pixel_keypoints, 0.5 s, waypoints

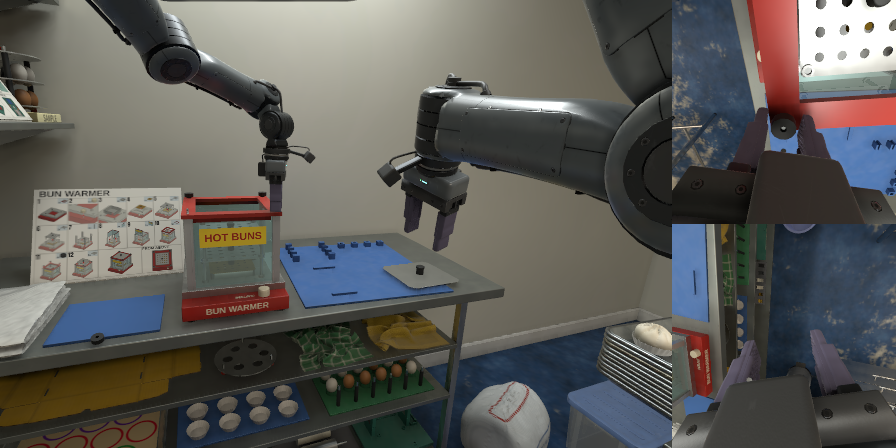R 156 16 631, 1 83 56, 58 45 -68, 56. L -161 -50 975, -5 97 24, -10 -24 97, 34. Base. Camera 482, 5 -97 -25

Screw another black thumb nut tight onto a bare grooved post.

R598418498572497500605528500 L440404500430469482449473519 B500500500
